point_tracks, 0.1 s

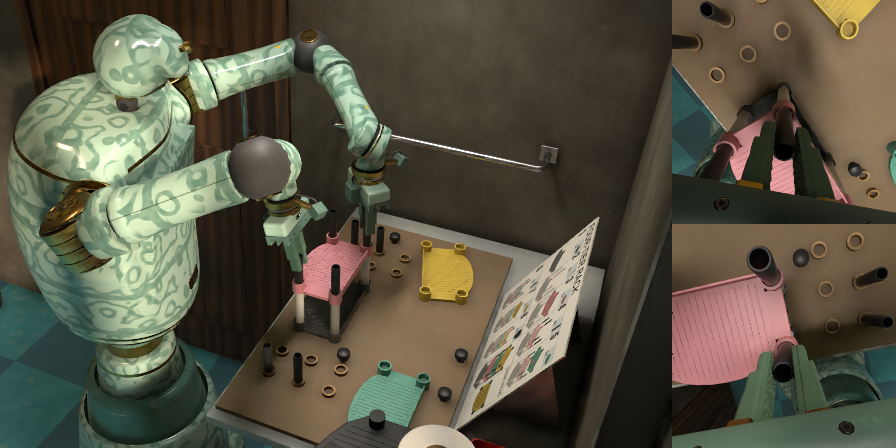R -74 74 1469, 19 85 50, -38 53 -76, 17. L 66 4 1571, 1 81 59, 38 55 -75, 17. Base. Camera 1114, 2 -81 -59
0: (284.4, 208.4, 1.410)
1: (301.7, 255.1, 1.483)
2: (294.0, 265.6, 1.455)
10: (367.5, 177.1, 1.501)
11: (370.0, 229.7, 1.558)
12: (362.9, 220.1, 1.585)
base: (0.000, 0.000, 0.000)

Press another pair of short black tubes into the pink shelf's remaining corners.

0: (285.4, 210.4, 1.412)
1: (300.3, 259.2, 1.479)
2: (296.1, 265.0, 1.464)
10: (367.5, 177.9, 1.503)
11: (367.9, 228.2, 1.566)
12: (364.1, 223.0, 1.581)
